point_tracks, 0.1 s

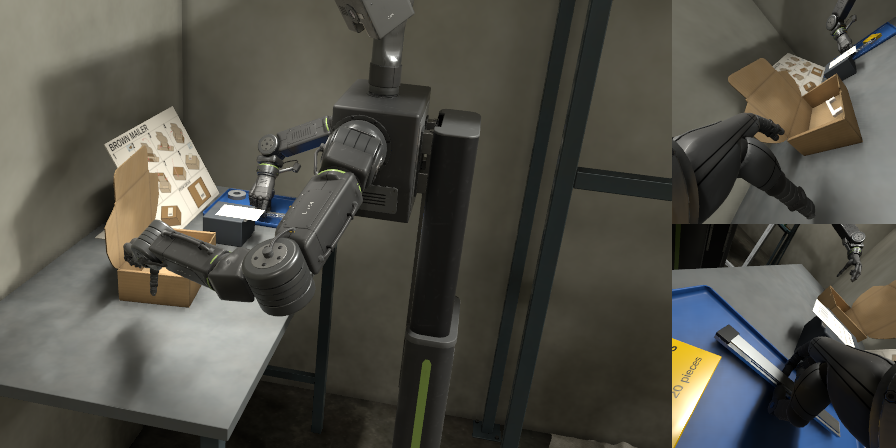R -205 -22 2108, -7 92 39, -20 37 -91, 7, tips 15 25 90, 16 51 92, 5 37 54, -8 34 49, -18 35 43. L -380 98 1472, -21 73 65, 38 68 -63, 81, tips 12 11 103, 20 -89 104, 6 -89 105, -9 -34 56, -18 -33 51. Base. Camera 1699, 7 -92 -39
0: (265.7, 176.4, 2.061)
1: (265.5, 213.8, 2.120)
2: (262.9, 217.2, 2.096)
3: (0.015, 0.025, 0.090)
4: (0.016, 0.051, 0.092)
5: (0.005, 0.037, 0.054)
6: (-0.008, 0.034, 0.049)
7: (-0.018, 0.035, 0.043)
10: (149.8, 228.5, 1.394)
11: (152.6, 289.7, 1.440)
12: (141.8, 253.9, 1.504)
13: (0.012, 0.011, 0.103)
14: (0.020, -0.089, 0.104)
15: (0.006, -0.089, 0.105)
16: (-0.009, -0.034, 0.056)
17: (-0.018, -0.033, 0.051)
base: (0.000, 0.000, 0.000)

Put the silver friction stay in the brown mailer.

0: (266.1, 168.2, 2.051)
1: (265.5, 206.5, 2.107)
2: (263.5, 208.9, 2.089)
3: (0.016, 0.034, 0.086)
4: (0.017, 0.042, 0.087)
5: (0.005, 0.038, 0.052)
6: (-0.008, 0.034, 0.048)
7: (-0.018, 0.034, 0.044)
10: (149.7, 228.6, 1.394)
11: (152.6, 289.8, 1.441)
12: (141.8, 254.0, 1.504)
13: (0.013, 0.010, 0.104)
15: (0.006, -0.090, 0.105)
